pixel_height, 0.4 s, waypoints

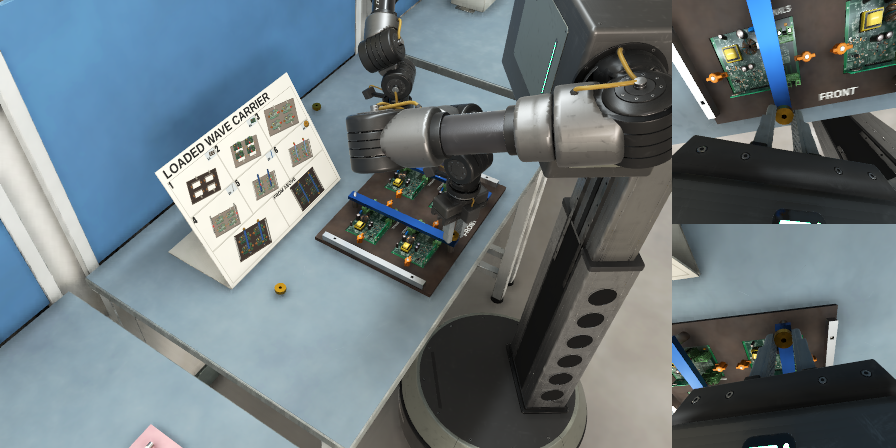R 135 984 1188, 0 100 0, 47 0 88, 23. L 247 983 898, -1 100 -1, 86 1 51, 22. Base. Camera 1049, -1 73 69, 100 1 0

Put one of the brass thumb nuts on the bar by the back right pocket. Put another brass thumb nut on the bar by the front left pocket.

R392149064500612500477 L452233063500610500479 B500500500
